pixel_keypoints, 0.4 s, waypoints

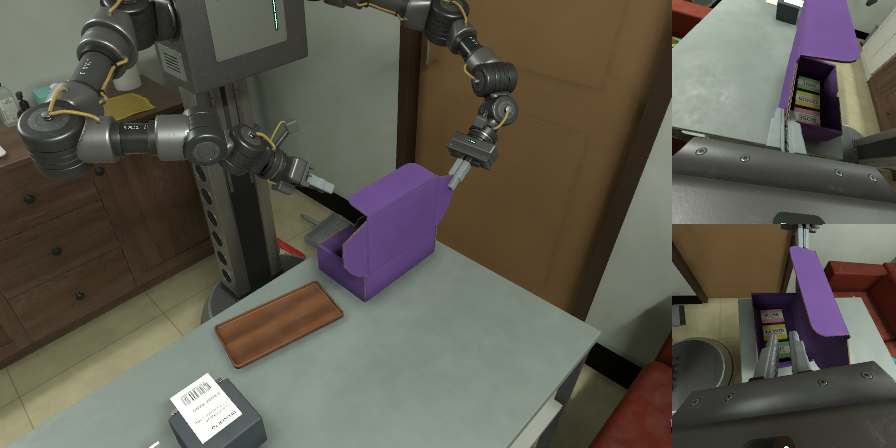R -25 -78 1044, 74 29 60, 60 12 -79, 16. L 270 -95 1159, -56 82 -9, -69 -41 60, 2. Base. Camera 1609, -5 -79 -61

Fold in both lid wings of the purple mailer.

R434481427473494448487505443 L640377500610437498616440502 B500500500
